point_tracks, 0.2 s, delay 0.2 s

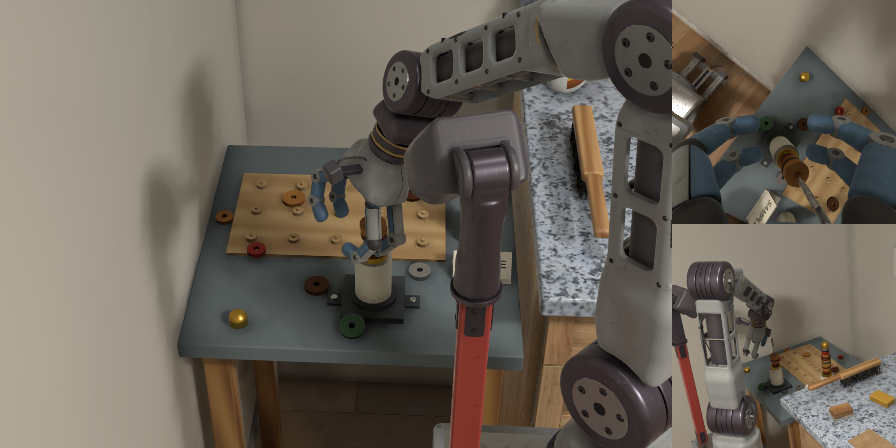R 9 15 1468, -38 71 59, -55 -69 47, 46, tips 19 -31 130, 18 31 131, -18 31 131, -18 -32 131. Camera 1118, -2 -77 -64
0: (378.4, 166.5, 1.397)
1: (355.6, 251.9, 1.453)
2: (327.7, 217.0, 1.484)
3: (0.019, -0.031, 0.130)
4: (0.018, 0.031, 0.131)
5: (-0.018, 0.031, 0.131)
6: (-0.018, -0.032, 0.131)

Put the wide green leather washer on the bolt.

0: (369.5, 213.0, 1.420)
1: (353.1, 292.5, 1.484)
2: (323.5, 257.5, 1.512)
3: (0.019, -0.031, 0.131)
5: (-0.018, 0.032, 0.131)
6: (-0.018, -0.031, 0.131)
